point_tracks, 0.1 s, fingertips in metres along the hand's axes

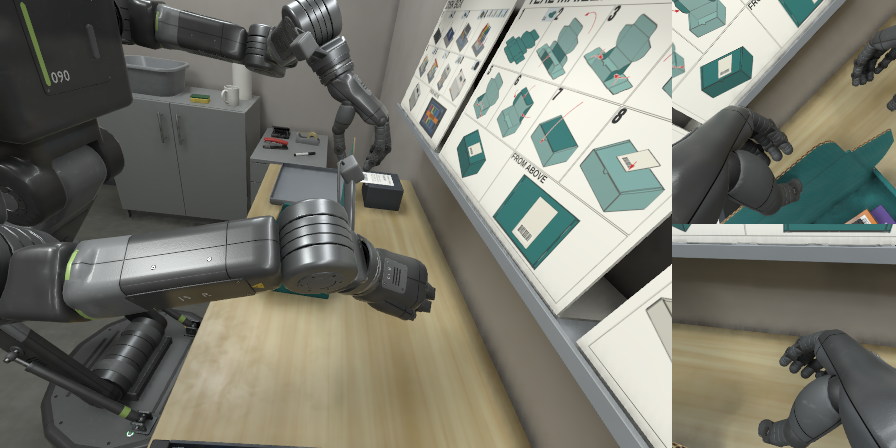R 76 89 484, -6 32 95, 98 18 0, 65, tips 15 7 124, 21 87 125, 4 87 125, -13 87 122, -27 89 109. L 35 -112 557, -14 82 55, -97 -23 9, 29, tips 15 -25 124, 21 -68 125, 4 -69 125, -13 -69 121, -27 -71 109. Base. Camera 1303, 13 -83 -55
0: (405.5, 266.1, 0.370)
1: (357.2, 275.7, 0.484)
2: (411.6, 285.9, 0.484)
3 thumb: (0.015, 0.007, 0.124)
4 index: (0.021, 0.087, 0.125)
5 middle: (0.004, 0.087, 0.125)
6 ring: (-0.013, 0.087, 0.122)
7 little: (-0.027, 0.089, 0.109)
10: (368.4, 87.6, 0.491)
11: (341.5, 156.7, 0.559)
12: (368.4, 162.4, 0.555)
13 thumb: (0.015, -0.025, 0.124)
14 index: (0.021, -0.068, 0.125)
15 middle: (0.004, -0.069, 0.125)
16 ring: (-0.013, -0.069, 0.121)
17 little: (-0.027, -0.071, 0.109)
base: (0.000, 0.000, 0.000)

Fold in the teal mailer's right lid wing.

0: (403.1, 265.6, 0.370)
1: (355.7, 275.5, 0.484)
2: (410.5, 285.8, 0.483)
5 middle: (0.004, 0.086, 0.125)
6 ring: (-0.013, 0.087, 0.121)
10: (363.5, 102.5, 0.504)
11: (340.3, 169.0, 0.571)
12: (362.3, 173.7, 0.567)
13 thumb: (0.015, -0.029, 0.124)
14 index: (0.021, -0.064, 0.125)
15 middle: (0.004, -0.065, 0.125)
16 ring: (-0.013, -0.065, 0.121)
17 little: (-0.027, -0.067, 0.109)
